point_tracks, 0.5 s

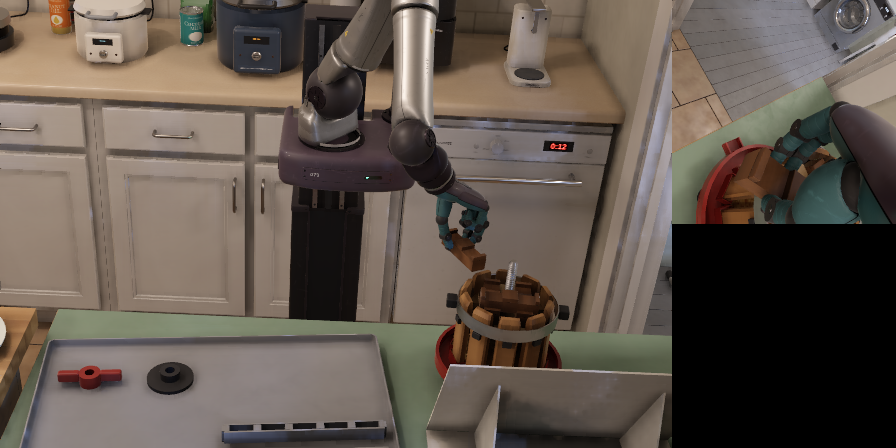R 222 30 1749, 0 92 39, 90 -17 40, 23, tips 15 27 124, 24 65 126, 6 65 125, -10 42 56, -22 42 51. Base. Camera 2005, 5 -86 -50
0: (461.2, 177.5, 1.702)
1: (447.7, 241.8, 1.740)
2: (467.7, 237.7, 1.758)
3: (0.015, 0.027, 0.124)
4: (0.024, 0.065, 0.126)
5: (0.006, 0.065, 0.125)
6: (-0.010, 0.042, 0.056)
7: (-0.022, 0.042, 0.051)
base: (0.000, 0.000, 0.000)

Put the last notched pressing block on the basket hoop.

0: (498.0, 190.8, 1.664)
1: (497.2, 255.0, 1.709)
2: (499.0, 247.3, 1.732)
3: (0.017, 0.050, 0.117)
4: (0.022, 0.053, 0.122)
5: (0.006, 0.056, 0.121)
6: (-0.011, 0.042, 0.057)
7: (-0.021, 0.042, 0.051)
